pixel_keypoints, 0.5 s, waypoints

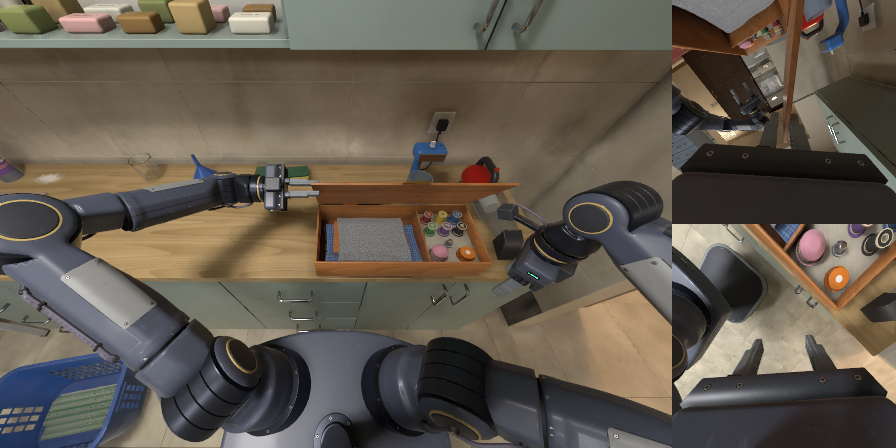R 363 117 476, 0 60 80, 70 -56 43, 60. L -53 -89 564, 100 0 0, 0 -99 10, 15. Base. Head 0 53. Camera 652, 0 -61 -80

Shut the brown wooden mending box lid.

R711538501 L431476499478464492478486507 B500501500
